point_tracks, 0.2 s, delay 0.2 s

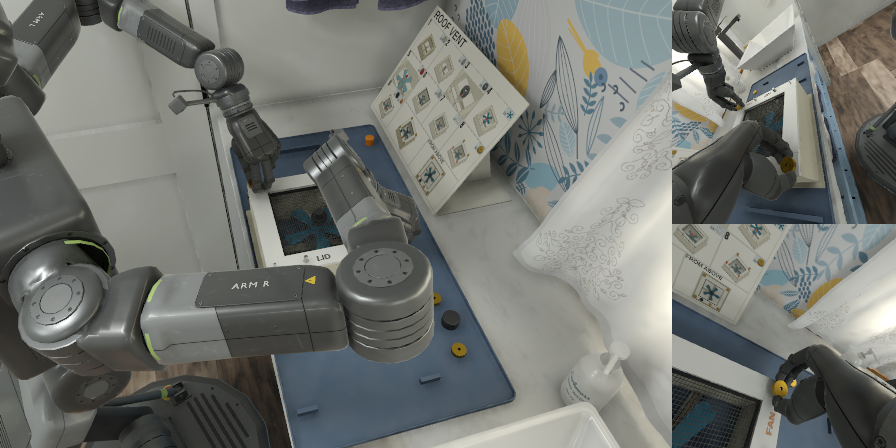R 96 26 944, -2 67 74, 99 -7 8, 17, tips 14 31 124, 24 64 124, 7 63 125, -10 43 56, -22 42 51. L -162 -86 1042, -2 67 74, -63 -58 51, 17, tips 15 -30 124, 24 -63 126, 6 -62 125, -10 -43 56, -22 -41 51. Base. Camera 822, 2 -68 -74
0: (395.0, 189.6, 0.856)
1: (378.1, 238.3, 0.943)
2: (398.6, 236.8, 0.946)
3: (0.014, 0.031, 0.124)
4: (0.024, 0.064, 0.124)
5: (0.007, 0.063, 0.125)
6: (-0.010, 0.043, 0.056)
7: (-0.022, 0.042, 0.051)
10: (247.2, 131.4, 0.954)
11: (248.6, 174.8, 1.052)
12: (258.7, 184.8, 1.033)
13: (0.015, -0.030, 0.124)
14: (0.024, -0.063, 0.126)
15: (0.006, -0.062, 0.125)
16: (-0.010, -0.043, 0.056)
17: (-0.022, -0.041, 0.051)
base: (0.000, 0.000, 0.000)

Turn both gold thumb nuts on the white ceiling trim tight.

0: (395.4, 188.7, 0.857)
1: (384.1, 233.8, 0.950)
2: (393.6, 240.1, 0.940)
3: (0.017, 0.043, 0.121)
4: (0.023, 0.059, 0.124)
5: (0.006, 0.058, 0.123)
7: (-0.022, 0.041, 0.051)
10: (247.5, 130.8, 0.955)
11: (255.2, 175.8, 1.050)
12: (252.2, 183.0, 1.036)
13: (0.014, -0.042, 0.121)
14: (0.023, -0.056, 0.124)
15: (0.006, -0.056, 0.123)
17: (-0.021, -0.041, 0.051)
